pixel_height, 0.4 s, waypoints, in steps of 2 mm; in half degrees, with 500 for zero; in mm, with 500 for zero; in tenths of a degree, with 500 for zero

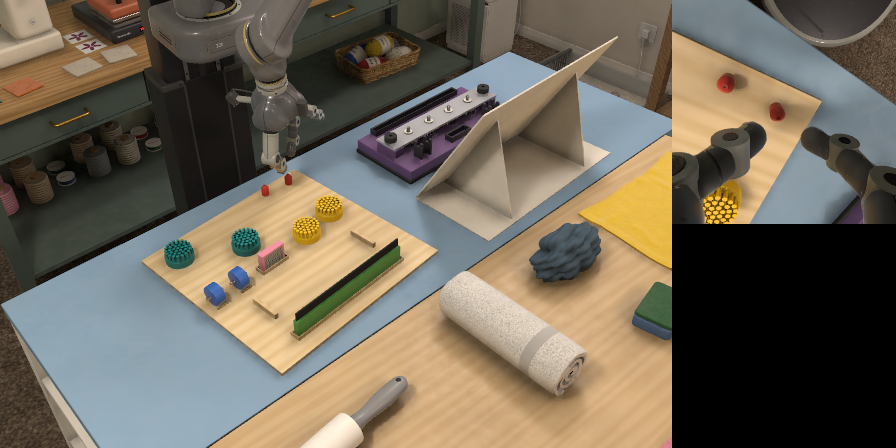R -140 867 1274, 5 99 13, 35 -14 93, 27, tips 0 -27 176, 30 125 157, 0 24 178, -30 125 157. Base. Camera 1808, -3 64 77, 100 4 0

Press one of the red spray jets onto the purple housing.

R286165457499501501500t500500499i500501499m500500500r500501500 B500500500
